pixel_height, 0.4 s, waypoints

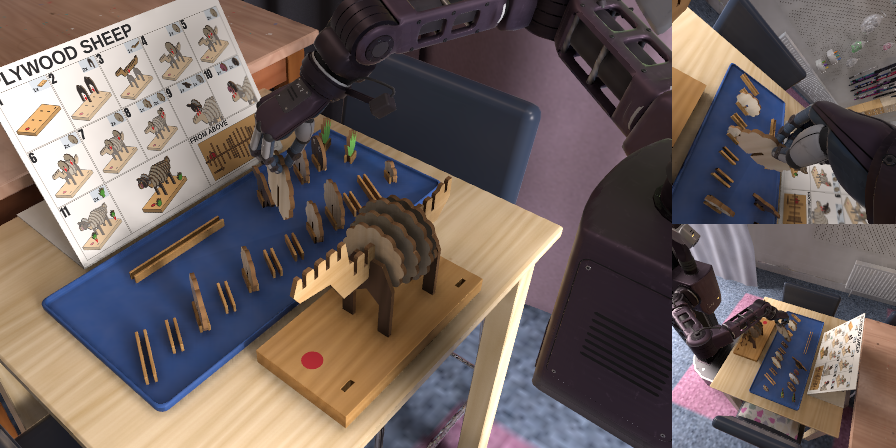R -66 509 721, -10 97 22, -91 0 -42, 2, tips 13 34 104, 19 49 104, 3 48 103, -8 34 55, -18 33 50. Base. Camera 712, 0 65 76, 100 0 0

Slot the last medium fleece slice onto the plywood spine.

R392114296503459496498t500509497i500495498m500496498r500500500l500500500 B500500500
